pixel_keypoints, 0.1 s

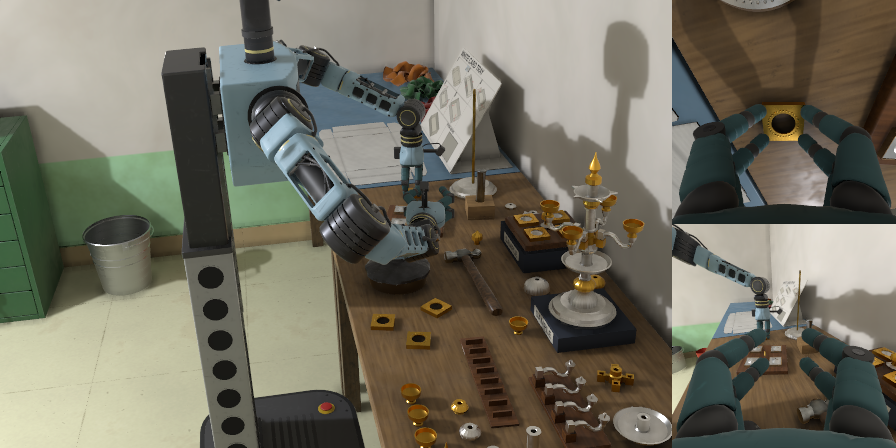R 214 -59 1838, 21 -45 87, 98 4 -22, 36, tips 19 -26 131, 19 26 131, -19 26 131, -19 -25 131. L 216 -102 2289, 6 89 45, -13 45 -88, 35, tips 18 25 131, 19 -26 131, -19 -25 130, -19 24 130. Base. Camera 967, -6 -89 -45

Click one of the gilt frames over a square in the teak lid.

R587495500583459500604460500t500500500i500500500m500500500r500500500 L574387501575450505575442497t500493499i500510498m500509499r500491499 B500500500
